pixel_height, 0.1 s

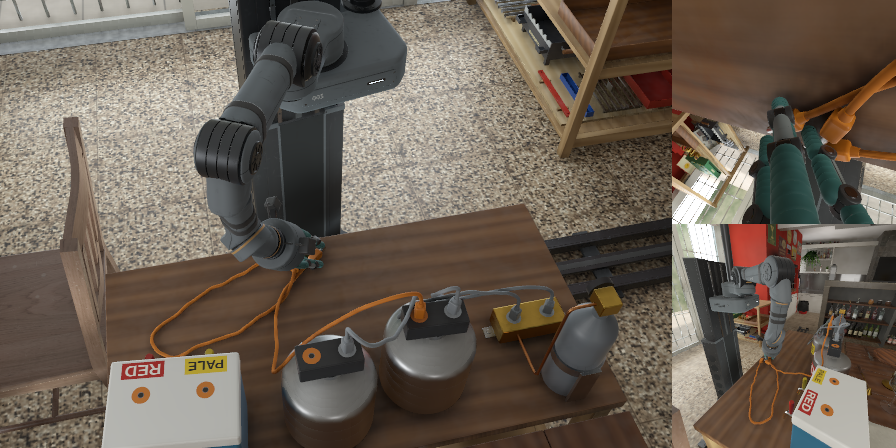R -33 1241 930, 40 79 46, -51 61 -60, 33. Base. Camera 1265, 1 77 63, 100 -1 0

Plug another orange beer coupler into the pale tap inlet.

R313253024500500500467 B500500500
